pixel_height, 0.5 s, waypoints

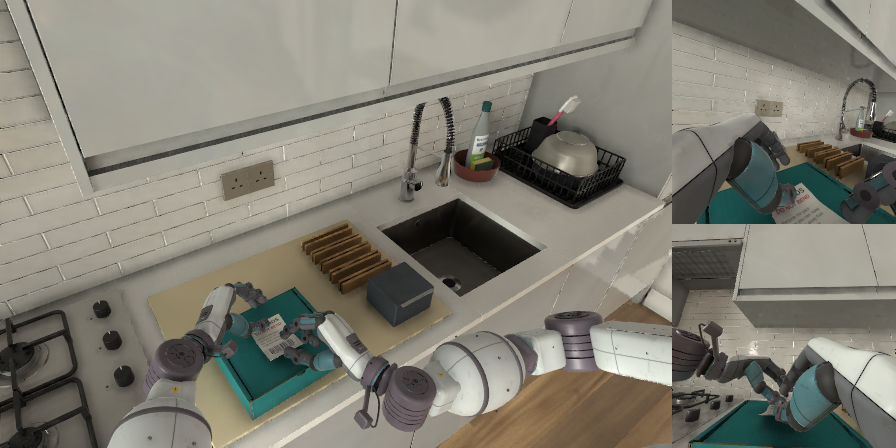R -77 718 557, -82 49 29, -20 -73 66, 4, tips 22 41 153, 24 75 155, 9 55 92. L -154 734 651, 57 65 50, 31 40 -86, 31, tips 21 -32 153, 30 -83 154, 6 -84 154. Camera 837, 1 60 80, 100 -2 0

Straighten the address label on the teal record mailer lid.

R295340124499500499501t500499500i500502500m500500500 L261311106501500501505t486505499i500500500m500500500
